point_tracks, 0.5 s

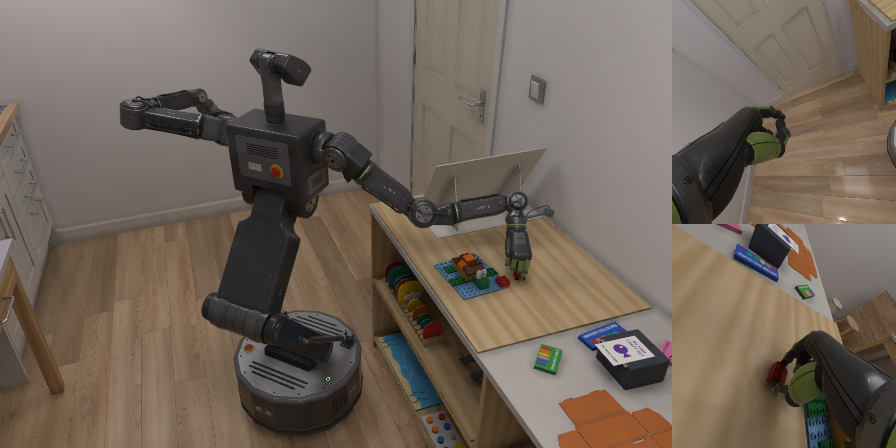R 577 153 1780, 4 86 51, -6 51 -86, 15, tips 15 25 124, 15 66 125, 6 44 69, -10 40 61, -21 40 55. L -426 -345 2288, 5 84 54, -79 37 -50, 0, tips 33 -78 94, 29 -110 121, 5 -41 64, -9 -38 59, -22 -37 54. Base. Camera 1118, -5 -85 -52
0: (524.0, 239.5, 1.719)
1: (517.8, 268.6, 1.795)
2: (520.2, 275.1, 1.765)
3: (0.015, 0.025, 0.124)
4: (0.015, 0.066, 0.125)
5: (0.006, 0.044, 0.069)
6: (-0.010, 0.040, 0.061)
7: (-0.021, 0.040, 0.055)
10: (224.9, 109.3, 2.224)
11: (227.3, 138.2, 2.283)
12: (231.7, 136.8, 2.293)
13: (0.033, -0.078, 0.094)
14: (0.029, -0.110, 0.121)
15: (0.005, -0.041, 0.064)
16: (-0.009, -0.038, 0.059)
17: (-0.022, -0.037, 0.054)
base: (0.000, 0.000, 0.000)

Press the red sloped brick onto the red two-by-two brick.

0: (524.7, 228.3, 1.696)
1: (518.4, 259.5, 1.765)
2: (520.8, 263.3, 1.748)
3: (0.017, 0.044, 0.119)
4: (0.018, 0.049, 0.120)
5: (0.006, 0.044, 0.063)
6: (-0.010, 0.041, 0.057)
7: (-0.021, 0.041, 0.051)
10: (225.0, 109.3, 2.224)
11: (227.4, 138.2, 2.283)
12: (231.8, 136.8, 2.293)
13: (0.033, -0.078, 0.095)
14: (0.029, -0.109, 0.121)
15: (0.005, -0.041, 0.063)
17: (-0.022, -0.038, 0.055)
